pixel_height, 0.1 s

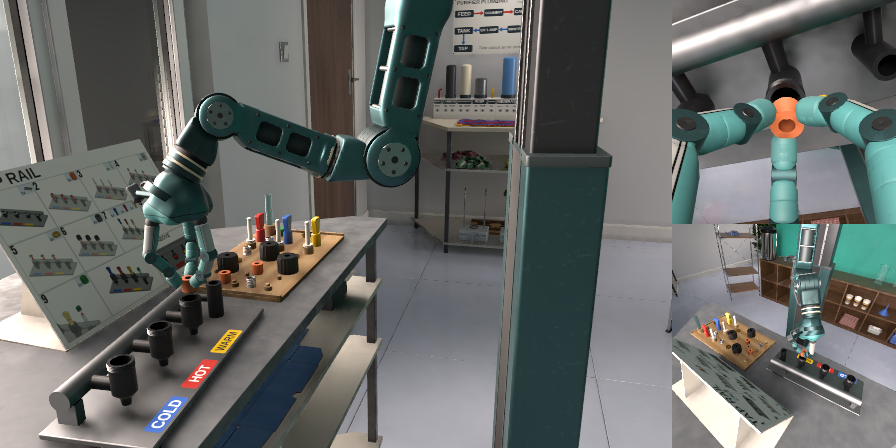R -234 322 819, 1 100 0, 87 -1 49, 17, tips 0 -15 152, 15 9 152, -15 9 152. Base. Camera 439, -1 29 96, 100 3 0

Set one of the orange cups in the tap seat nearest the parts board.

R187282106500500500485t500510495i487492493m513493493 B500500500
